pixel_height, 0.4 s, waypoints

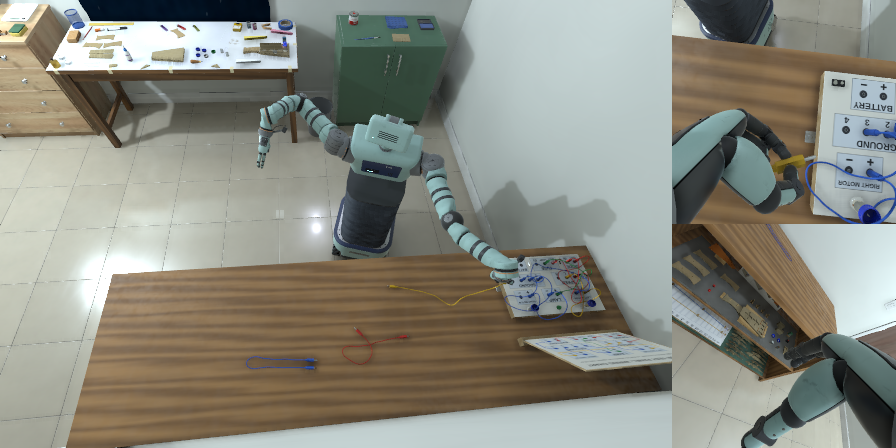R -278 1196 1051, -15 99 5, -22 1 -98, 81, tips 13 -10 103, 18 89 104, 3 90 105. L 760 1238 468, 74 62 -27, 44 -74 -51, 3, tips 14 -26 91, 16 -44 93, 6 -39 52. Base. Camera 1389, 4 86 51, 100 -5 0

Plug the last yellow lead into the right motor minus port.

R263158191500500500500 L505282151500500500497t502486493i503514490m500500500 B500500500
